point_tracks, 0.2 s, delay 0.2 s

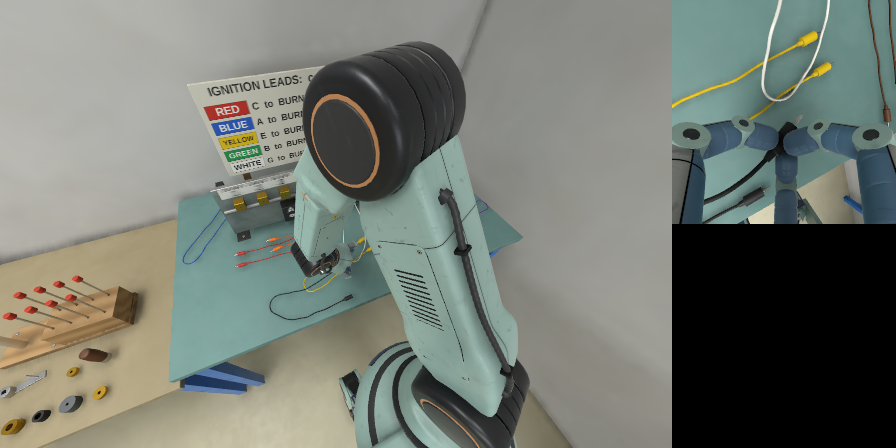R 34 111 721, 34 17 92, 91 16 -37, 8, tips 0 -14 133, 8 4 129, -10 8 133. Base. Camera 1547, 0 -62 -78
0: (332.5, 256.0, 0.610)
1: (341.6, 256.4, 0.726)
2: (349.7, 258.3, 0.716)
3: (0.000, -0.014, 0.133)
4: (0.008, 0.004, 0.129)
5: (-0.010, 0.008, 0.133)
base: (0.000, 0.000, 0.000)

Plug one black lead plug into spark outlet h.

0: (343.9, 241.4, 0.625)
1: (347.5, 239.9, 0.744)
2: (353.5, 239.8, 0.739)
3: (0.000, -0.006, 0.128)
4: (0.005, 0.002, 0.128)
5: (-0.002, -0.001, 0.125)
